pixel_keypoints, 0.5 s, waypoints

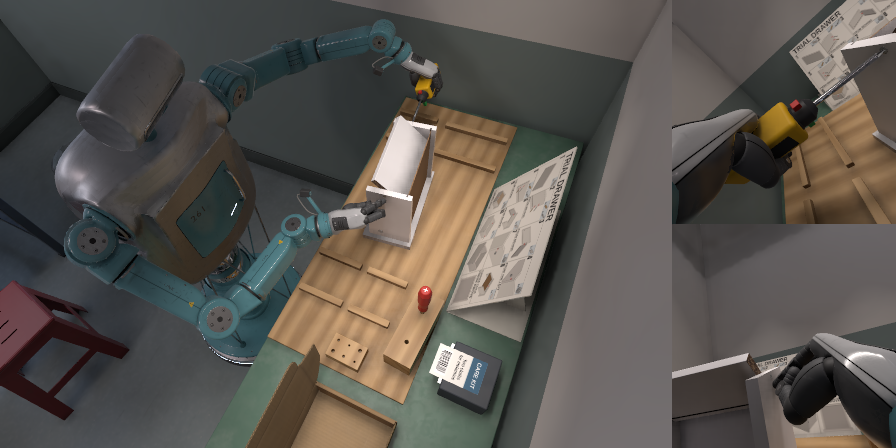R 113 -52 1136, 81 -39 44, 53 17 -83, 0, tips 22 44 81, 17 47 124, 6 44 75. L 273 -380 1355, 29 59 75, -91 -8 41, 0, tips 20 -55 101, 20 -54 116, 5 -42 98. Base. Camera 1172, -11 -51 -85

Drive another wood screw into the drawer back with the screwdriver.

R506494501542465501547467501t500500500i500500500m500500500 L585256498587308498594308498t505475477i500516491m501511484 B500501500
